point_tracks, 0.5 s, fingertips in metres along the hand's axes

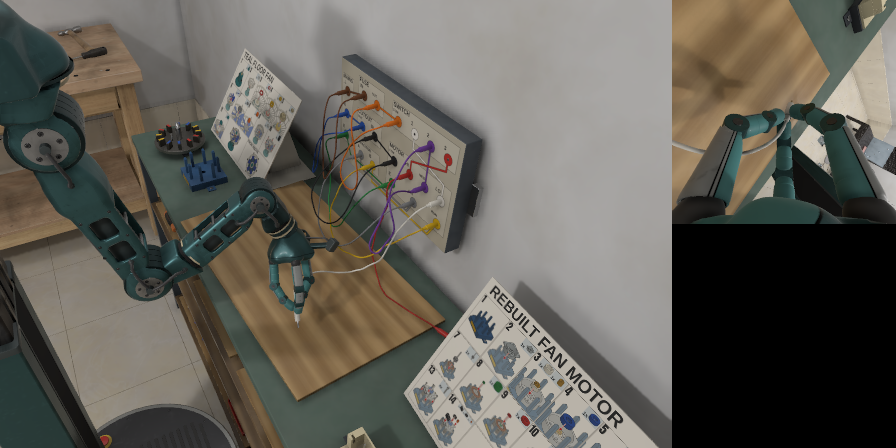R -84 167 1106, 9 99 11, -67 14 -73, 5, tips 0 -8 151, 14 8 155, -7 4 152. Base. Camera 1766, 2 -77 -63
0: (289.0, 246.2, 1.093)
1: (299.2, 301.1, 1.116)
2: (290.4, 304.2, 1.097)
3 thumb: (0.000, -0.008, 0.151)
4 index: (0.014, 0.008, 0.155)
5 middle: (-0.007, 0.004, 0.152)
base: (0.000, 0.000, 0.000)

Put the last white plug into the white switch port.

0: (270.1, 232.4, 1.072)
1: (291.6, 281.1, 1.118)
2: (286.8, 286.0, 1.102)
3 thumb: (0.000, -0.007, 0.151)
4 index: (0.009, 0.005, 0.153)
5 middle: (-0.002, 0.002, 0.149)
